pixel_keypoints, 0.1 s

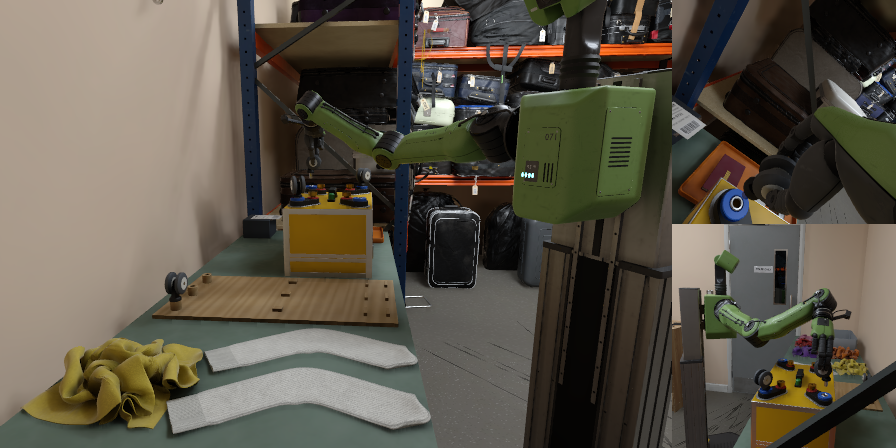R -76 -223 1432, 8 91 40, 5 -41 91, 30, tips 16 23 124, 24 68 125, 6 69 125, -11 43 55. Base. Camera 391, 0 -98 -20

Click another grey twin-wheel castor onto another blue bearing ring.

R474357502476410507478407498t503529490i498486496m499487495r500500500 B500500500
